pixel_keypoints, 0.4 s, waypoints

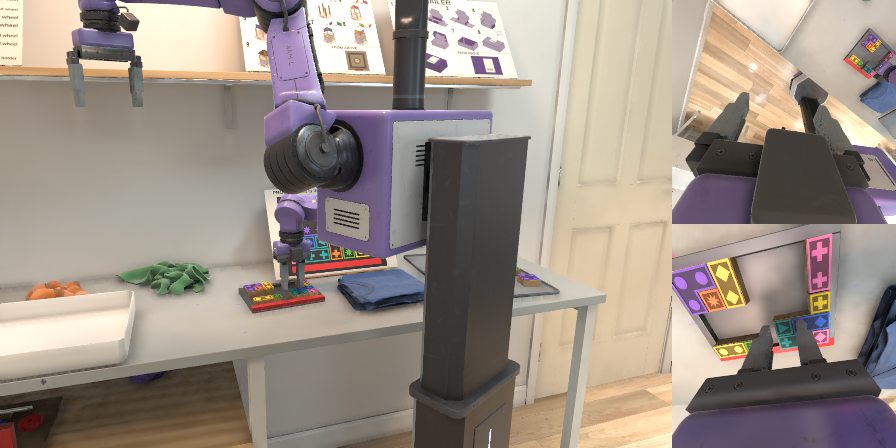R -122 167 1360, 0 97 24, 91 -9 40, 34. L -429 -234 919, 0 97 23, 72 -16 67, 94. Base. Camera 526, 0 -97 -23

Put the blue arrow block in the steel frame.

R485499527478562523493557530 L268214500 B500500500
